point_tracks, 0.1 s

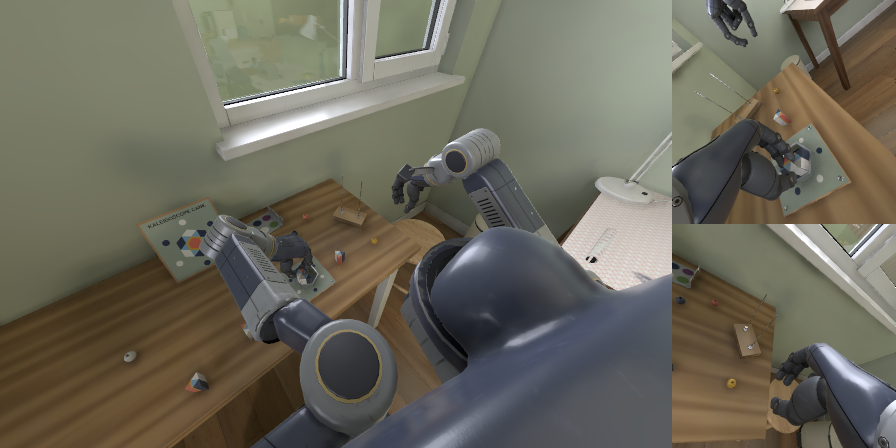R 183 -54 610, 0 69 72, -30 -69 66, 23, tips 15 28 125, 24 66 125, 7 66 125, -10 40 66, -21 39 59. L -97 124 594, 0 68 73, -78 46 -42, 11, tips 15 -30 125, 24 -57 126, 6 -56 126, -10 -43 56, -22 -42 51. Base. Camera 1326, 0 -69 -72
0: (413.4, 164.3, 0.524)
1: (406.4, 208.2, 0.596)
2: (398.4, 198.1, 0.625)
3: (0.015, 0.028, 0.125)
4: (0.024, 0.066, 0.125)
5: (0.007, 0.066, 0.125)
6: (-0.010, 0.040, 0.066)
7: (-0.021, 0.039, 0.059)
10: (291.6, 241.8, 0.506)
11: (293.1, 273.1, 0.587)
12: (303.2, 266.6, 0.601)
13: (0.015, -0.030, 0.125)
14: (0.024, -0.057, 0.126)
15: (0.006, -0.056, 0.126)
16: (-0.010, -0.043, 0.056)
17: (-0.022, -0.042, 0.051)
base: (0.000, 0.000, 0.000)

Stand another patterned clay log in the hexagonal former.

3: (0.015, 0.027, 0.125)
7: (-0.021, 0.040, 0.059)
10: (291.7, 241.6, 0.506)
11: (292.6, 273.4, 0.587)
12: (303.9, 266.2, 0.601)
13: (0.015, -0.028, 0.125)
14: (0.024, -0.060, 0.126)
15: (0.006, -0.059, 0.126)
16: (-0.011, -0.043, 0.056)
